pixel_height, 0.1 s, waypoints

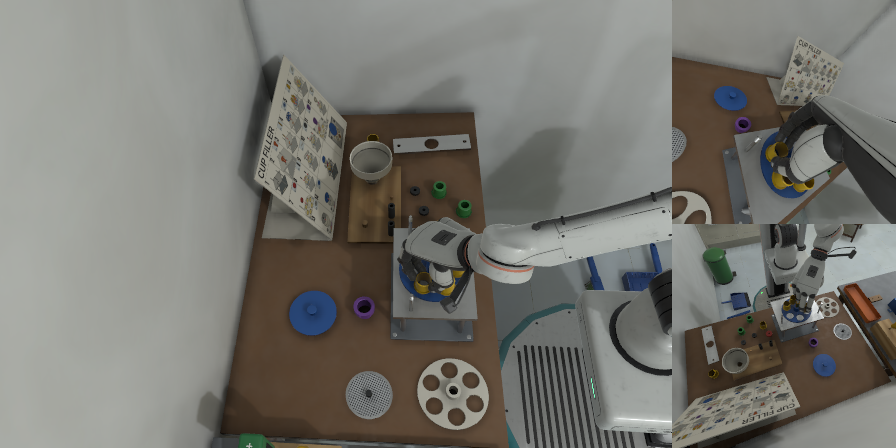R 91 993 492, -2 100 1, -66 -2 75, 25, tips 22 44 177, 33 91 178, 9 89 178, -15 61 80, -31 60 72. Base. Camera 1173, -8 84 54, 100 10 0

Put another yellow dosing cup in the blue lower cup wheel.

R424278177500500499486t501511497i499494499m500495499r500501500l501499501 B500500500
